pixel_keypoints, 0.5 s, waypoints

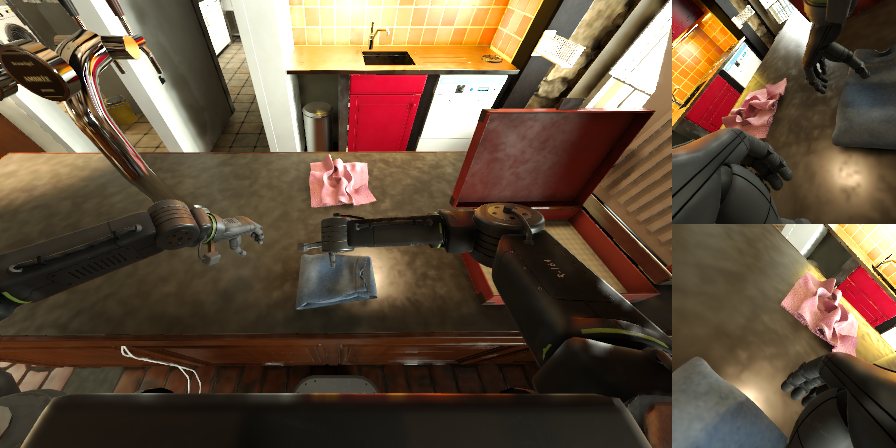R -9 81 651, 1 72 70, 0 -70 72, 70, tips 12 -2 104, 18 81 105, 3 81 105, -11 81 102, -22 78 90. L -221 57 581, 0 62 79, -64 60 -47, 35, tips 13 -15 104, 18 -63 105, 3 -63 105, -11 -63 102, -23 -65 92. Base. Head 0 52. Camera 636, 0 -61 -79

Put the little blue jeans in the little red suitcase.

R495500513496560516496528506t501509500i500494500m500497500r500496500l499499500 L398487500406542500423521500t500500500i500500500m500500500r500500500l500500500 B500500500
